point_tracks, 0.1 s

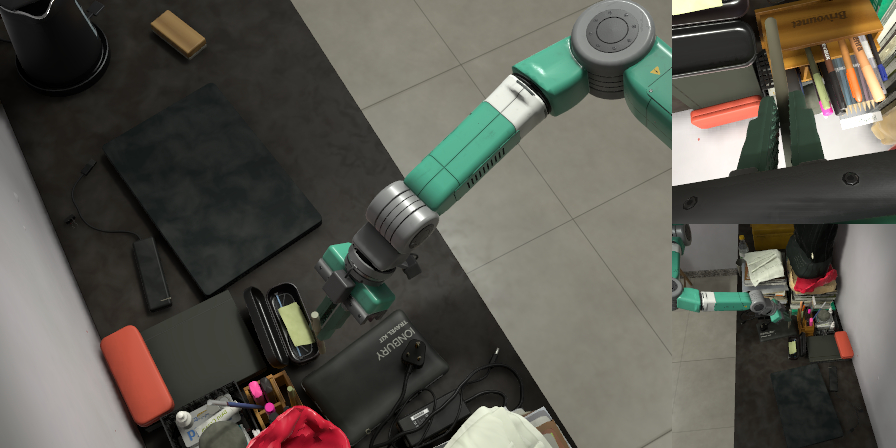R -20 151 1172, -48 72 50, 59 69 -42, 10. Base. Camera 2050, -1 -42 -91
0: (362.5, 269.7, 1.112)
1: (315.5, 318.4, 1.179)
2: (327.5, 333.8, 1.166)
base: (0.000, 0.000, 0.000)

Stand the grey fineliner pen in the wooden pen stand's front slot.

0: (359.6, 274.5, 1.106)
1: (312.6, 323.5, 1.172)
2: (324.7, 337.2, 1.163)
